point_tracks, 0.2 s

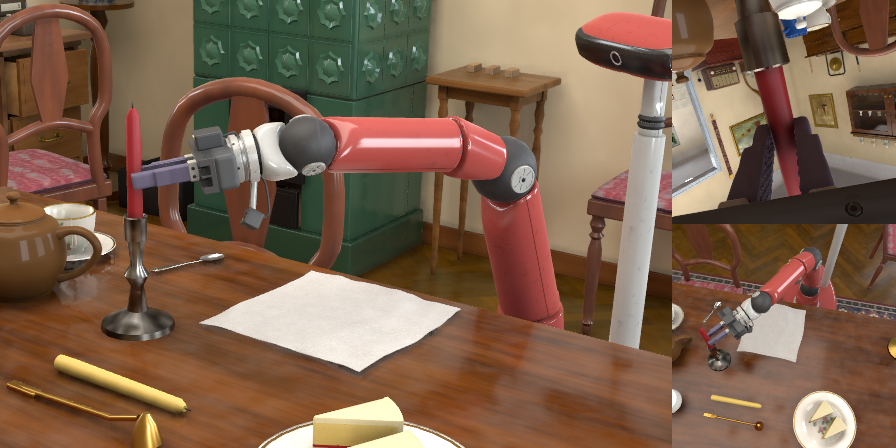R -253 -60 1453, -96 20 -18, 23 30 -92, 18. Camera 607, 3 -95 -31
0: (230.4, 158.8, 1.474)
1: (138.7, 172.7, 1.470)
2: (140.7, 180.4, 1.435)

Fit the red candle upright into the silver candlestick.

0: (227.1, 169.4, 1.477)
1: (137.8, 191.6, 1.469)
2: (138.7, 196.0, 1.451)
